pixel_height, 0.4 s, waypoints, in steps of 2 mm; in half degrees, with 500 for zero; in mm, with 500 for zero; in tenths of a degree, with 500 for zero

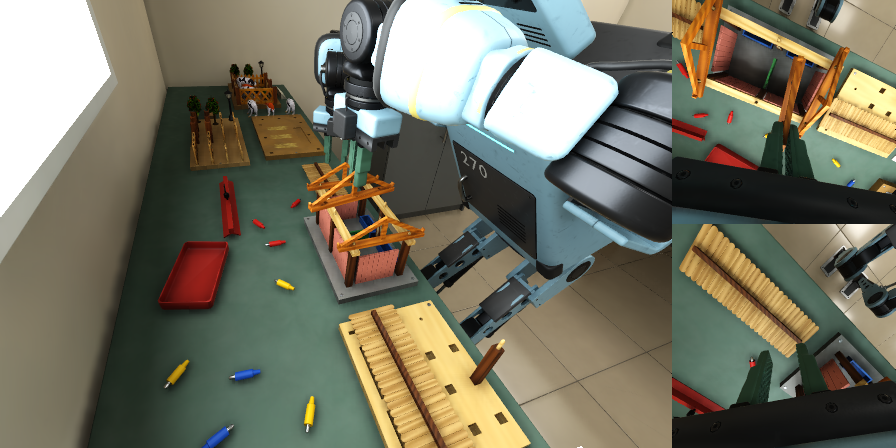R 24 363 729, 0 100 0, 97 0 -26, 30. L 54 259 461, 0 100 1, 49 1 -87, 5. Base. Camera 1281, 4 62 79, 100 -7 0

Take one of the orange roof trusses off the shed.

R341145490500557499500 L337196520500469500495 B500500500
